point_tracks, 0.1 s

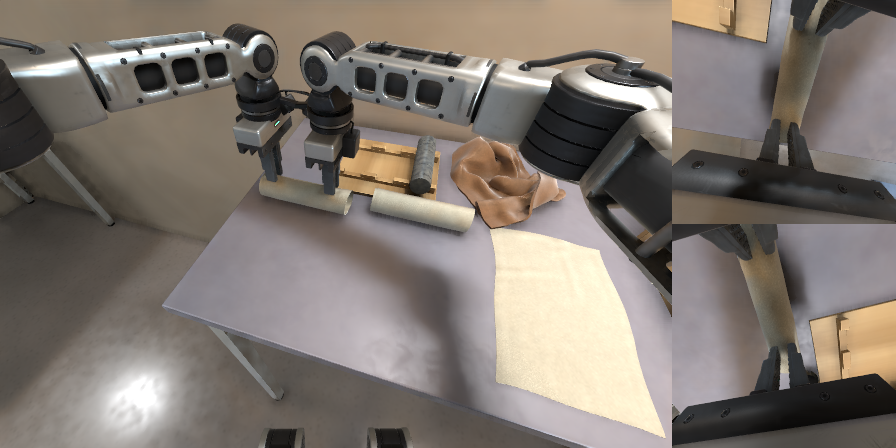R -8 -74 523, 0 66 75, 31 -71 63, 12. L -122 -102 547, 0 67 75, -32 71 -63, 12. Base. Head 0 49. Camera 399, 0 -66 -75
0: (329.6, 124.4, 0.432)
1: (327.7, 189.0, 0.513)
2: (333.2, 178.4, 0.533)
10: (261.3, 112.3, 0.458)
11: (269.4, 175.8, 0.537)
12: (276.9, 166.3, 0.558)
base: (0.000, 0.000, 0.000)
head: (-0.002, 0.850)

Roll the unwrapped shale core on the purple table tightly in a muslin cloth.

0: (331.0, 124.2, 0.439)
1: (328.9, 188.1, 0.519)
2: (334.3, 177.6, 0.539)
10: (263.6, 113.1, 0.464)
11: (271.2, 175.8, 0.544)
12: (278.5, 166.4, 0.564)
base: (0.000, 0.000, -0.001)
